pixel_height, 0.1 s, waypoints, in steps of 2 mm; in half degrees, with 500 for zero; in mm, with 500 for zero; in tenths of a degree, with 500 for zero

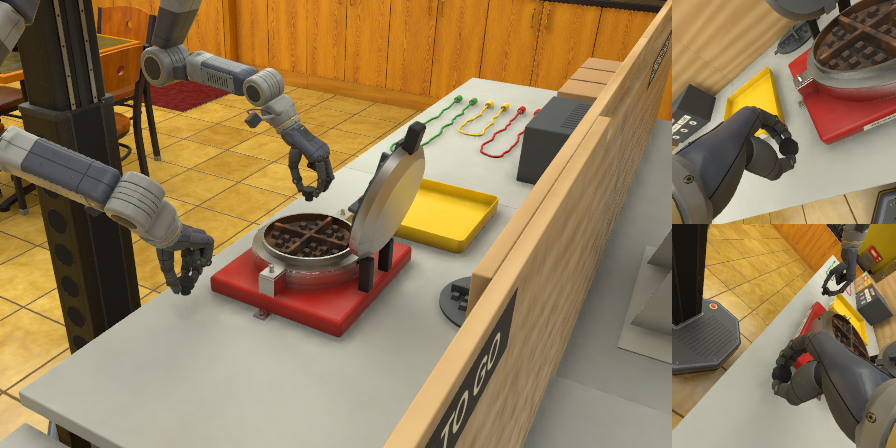R -250 629 961, 1 100 0, 36 0 93, 23, tips 15 27 124, 24 64 125, 7 67 126, -10 43 56, -22 42 51. L -44 610 1310, 0 100 0, -92 0 38, 23, tips 16 -29 124, 24 -68 126, 6 -66 125, -10 -43 56, -22 -41 51. Base. Camera 1484, 1 47 88, 100 -3 0

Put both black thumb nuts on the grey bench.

R182285422500500500484t501518495i499493498m500489496r500500500l500500500 L306190432500509500486t502480493i498513497m500508497r500501501l501500501 B499500500
